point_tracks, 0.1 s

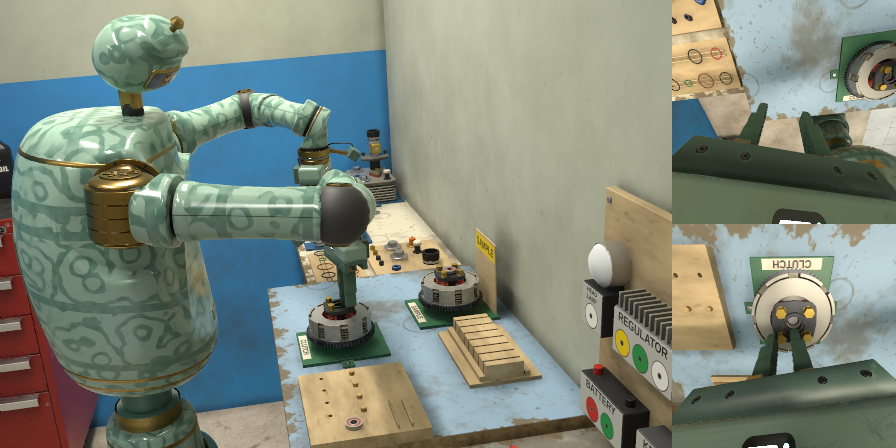R 23 142 1410, 7 95 31, -36 -26 90, 19. L -36 -18 1600, 7 95 31, -21 32 -93, 45. Base. Camera 1519, -7 -95 -31
0: (342.6, 237.9, 1.373)
1: (350.6, 300.2, 1.392)
2: (343.1, 293.1, 1.427)
10: (313.8, 161.5, 1.562)
11: (314.9, 219.7, 1.569)
12: (321.6, 210.4, 1.630)
base: (0.000, 0.000, 0.000)

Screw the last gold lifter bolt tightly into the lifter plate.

0: (343.2, 238.2, 1.373)
1: (355.3, 299.1, 1.397)
2: (339.9, 294.8, 1.422)
10: (313.9, 161.6, 1.563)
11: (314.9, 219.7, 1.570)
12: (321.7, 210.5, 1.630)
